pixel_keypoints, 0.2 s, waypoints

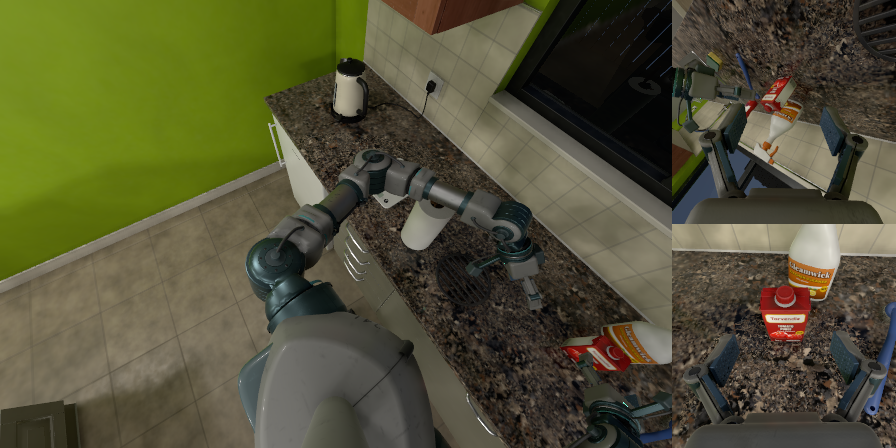R 641 357 603, 67 -21 71, 61 70 -37, 96. L 458 162 622, 47 76 44, 9 -54 84, 80. Base. Camera 855, 0 -47 -88

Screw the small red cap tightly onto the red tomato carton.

R774779500 L678546500 B500500500
